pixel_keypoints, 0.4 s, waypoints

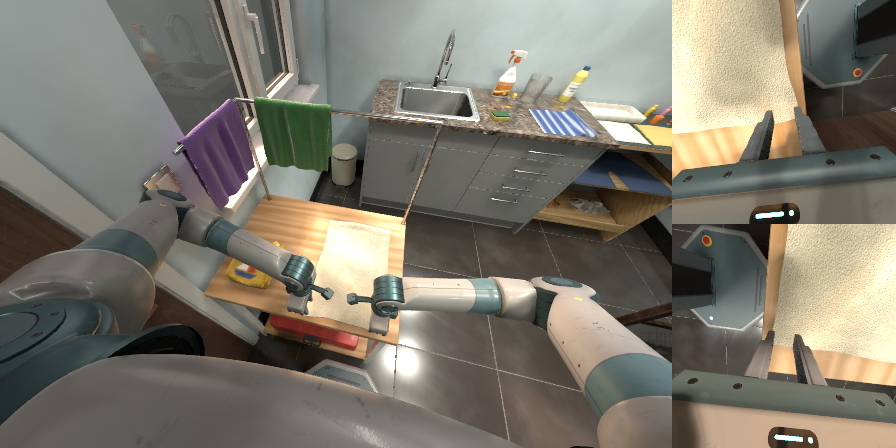R 126 322 739, 0 61 79, 24 -77 59, 32. L -100 280 773, -1 61 79, -24 77 -59, 35. Base. Head 14 52. Camera 1620, 0 -61 -79

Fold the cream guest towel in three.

R541631524535659521537635521 L466604519468634518473611517 B500500500 E501500
